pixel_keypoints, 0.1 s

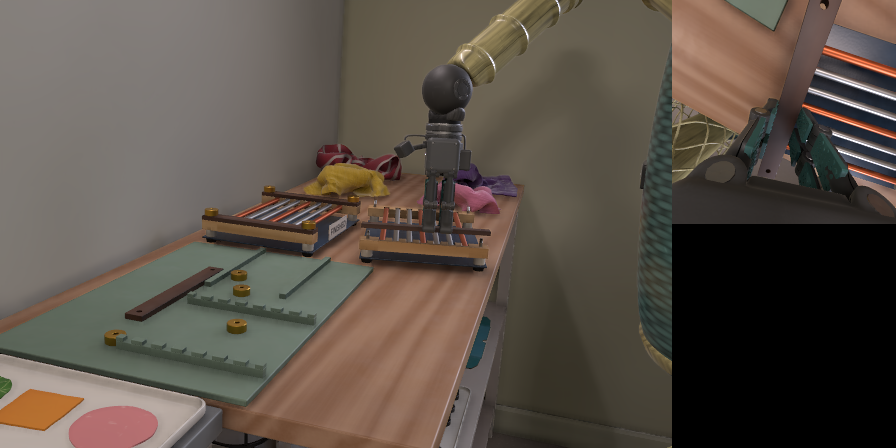R 180 -5 1208, -5 99 14, 9 -13 99, 26. Base. Camera 366, 5 -97 -24

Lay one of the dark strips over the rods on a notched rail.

R604399500599502505599498496 B500500500
